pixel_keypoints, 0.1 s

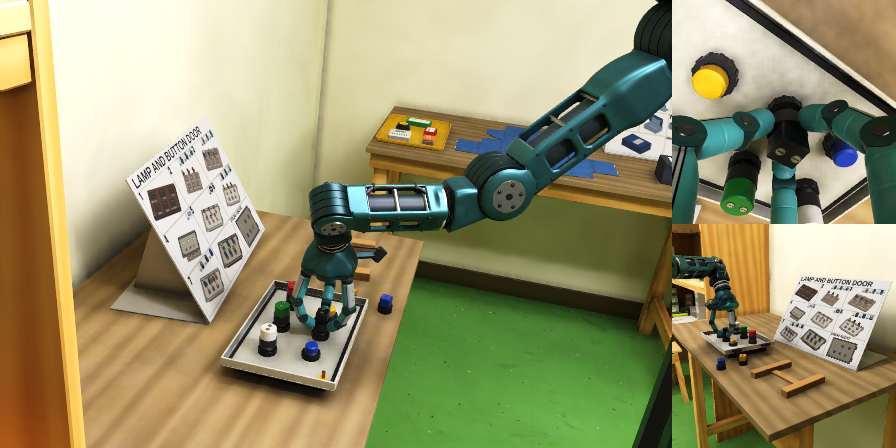R -23 165 1158, -12 92 38, -16 36 -92, 22, tips 0 -17 150, 18 10 151, -18 10 152. Base. Camera 696, 9 -90 -42

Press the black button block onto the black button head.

R494551502487638496484650508t500517491i467485477m534483475 B500500500
